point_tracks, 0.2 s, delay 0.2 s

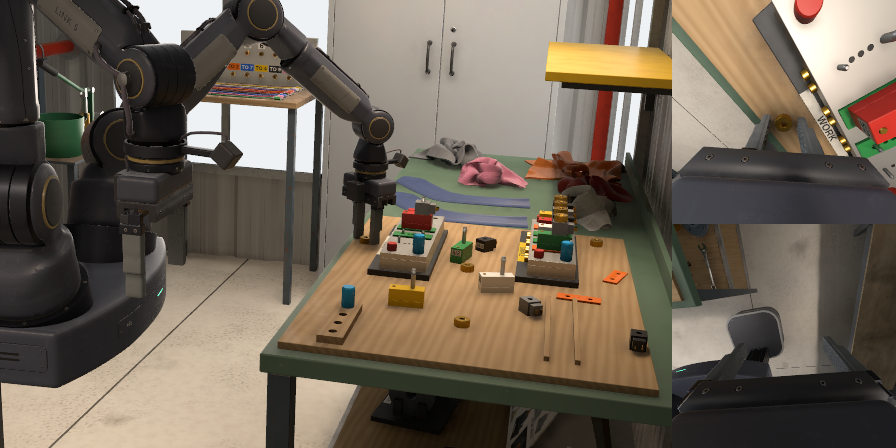R -206 53 1105, -4 96 27, -22 26 -94, 110. L 61 23 1907, -5 96 27, 62 24 -75, 38. Base. Camera 562, 4 -96 -27
0: (155.2, 167.2, 1.073)
1: (177.2, 252.5, 1.166)
2: (133.0, 286.8, 1.044)
10: (368.8, 175.8, 1.875)
11: (374.9, 238.2, 1.886)
12: (356.1, 231.0, 1.929)
base: (0.000, 0.000, 0.000)

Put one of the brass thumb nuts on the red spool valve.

0: (155.2, 167.3, 1.072)
1: (177.2, 252.5, 1.166)
2: (133.1, 286.9, 1.044)
10: (368.3, 176.8, 1.876)
11: (371.1, 237.7, 1.895)
12: (359.4, 233.2, 1.922)
